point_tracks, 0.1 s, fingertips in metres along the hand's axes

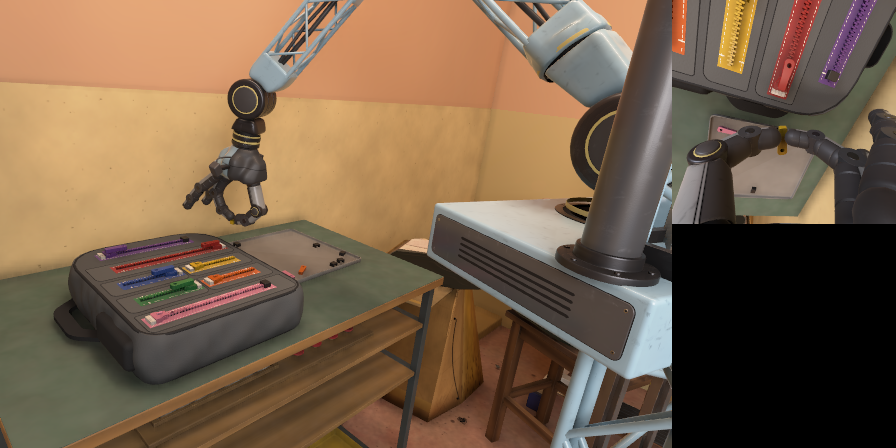R -235 -9 1030, -23 90 36, -86 -36 37, 4, tips 0 -16 158, 30 113 166, 0 11 161, -30 112 167. Base. Camera 1184, 9 -95 -30
0: (240.4, 169.5, 0.987)
1: (236.6, 220.9, 1.026)
2: (228.7, 217.2, 1.035)
3 thumb: (0.000, -0.016, 0.158)
4 index: (0.030, 0.113, 0.166)
5 middle: (0.000, 0.011, 0.161)
6 ring: (-0.030, 0.112, 0.167)
base: (0.000, 0.000, 0.000)

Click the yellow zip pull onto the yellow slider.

0: (227.5, 174.9, 0.927)
1: (223.7, 228.8, 0.968)
2: (217.4, 225.2, 0.977)
3 thumb: (0.000, -0.005, 0.152)
4 index: (0.030, 0.111, 0.167)
5 middle: (0.000, -0.005, 0.151)
6 ring: (-0.030, 0.111, 0.167)
